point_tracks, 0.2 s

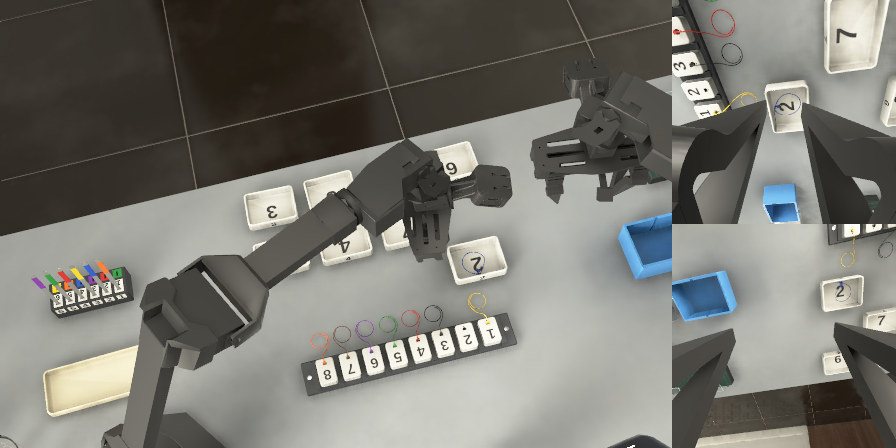R 314 -42 1091, 8 43 90, -99 12 3, 66. L 136 15 1211, 22 43 87, -2 -89 45, 23. Camera 1228, -8 -45 -89
0: (602.0, 140.1, 0.984)
1: (617.4, 185.4, 1.090)
2: (549.3, 193.6, 1.093)
10: (420.2, 193.9, 1.107)
11: (430.8, 219.7, 1.221)
12: (433.0, 247.4, 1.202)

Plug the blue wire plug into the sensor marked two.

0: (601.9, 140.2, 0.984)
1: (617.3, 185.5, 1.090)
2: (549.2, 193.7, 1.093)
10: (435.5, 198.8, 1.123)
11: (452.4, 229.3, 1.232)
12: (444.5, 255.8, 1.214)
